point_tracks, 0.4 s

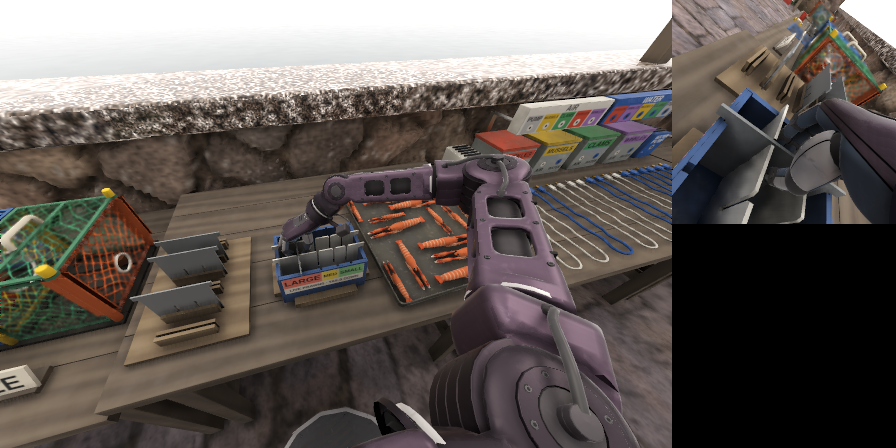R -96 73 557, -8 74 67, -98 7 -20, 17, tips 12 25 105, 20 54 105, 6 54 105, -8 34 54, -18 33 48. Base. Head -31 44. Camera 528, 0 -72 -69
0: (294.5, 215.4, 0.477)
1: (303.9, 251.6, 0.560)
2: (289.0, 253.0, 0.553)
3: (0.012, 0.025, 0.105)
4: (0.020, 0.054, 0.105)
5: (0.006, 0.054, 0.105)
6: (-0.008, 0.034, 0.054)
7: (-0.018, 0.033, 0.048)
base: (0.000, 0.000, 0.000)
head: (-0.534, 0.766)

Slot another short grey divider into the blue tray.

0: (291.3, 207.7, 0.460)
1: (301.5, 246.3, 0.543)
2: (285.9, 247.5, 0.536)
6: (-0.008, 0.034, 0.055)
7: (-0.017, 0.032, 0.050)
